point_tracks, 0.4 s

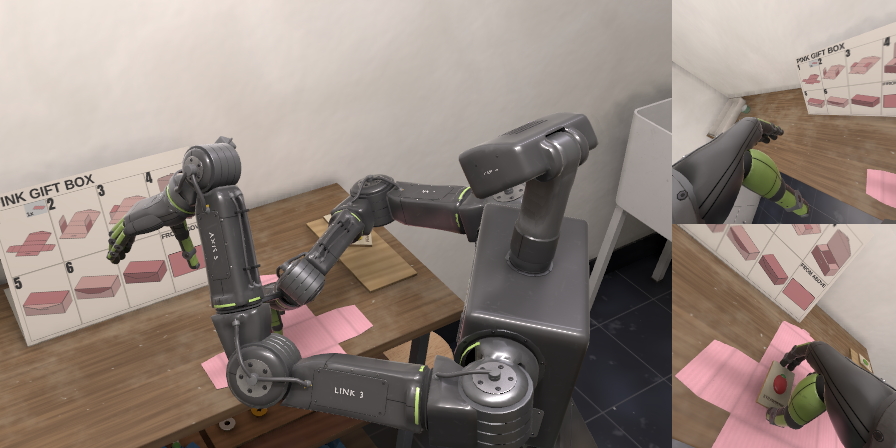R -135 211 1570, -4 82 57, -52 -51 69, 65, tips 14 8 125, 23 86 125, 6 88 125, -10 43 56, -22 42 51. L -281 50 1264, -5 80 60, 97 18 -17, 96, tips 15 12 123, 21 -106 124, 4 -106 125, -13 -107 122, -28 -104 102. Base. Camera 1166, 5 -80 -60
0: (266.1, 283.0, 1.501)
1: (276.6, 343.5, 1.541)
2: (256.8, 317.7, 1.599)
3: (0.014, 0.008, 0.125)
4: (0.023, 0.086, 0.125)
5: (0.006, 0.088, 0.125)
6: (-0.010, 0.043, 0.056)
7: (-0.022, 0.042, 0.051)
10: (150.6, 191.8, 1.193)
11: (191.9, 261.3, 1.255)
12: (123.5, 247.5, 1.274)
13: (0.015, 0.012, 0.123)
14: (0.021, -0.106, 0.124)
15: (0.004, -0.106, 0.125)
16: (-0.013, -0.107, 0.122)
17: (-0.028, -0.104, 0.102)
base: (0.000, 0.000, 0.000)

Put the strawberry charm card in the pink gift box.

0: (263.6, 293.6, 1.516)
1: (271.9, 350.5, 1.562)
2: (256.6, 328.5, 1.610)
3: (0.016, 0.032, 0.122)
4: (0.023, 0.069, 0.124)
5: (0.006, 0.083, 0.125)
7: (-0.021, 0.042, 0.051)
10: (150.7, 191.7, 1.193)
11: (191.9, 261.2, 1.255)
12: (123.6, 247.5, 1.274)
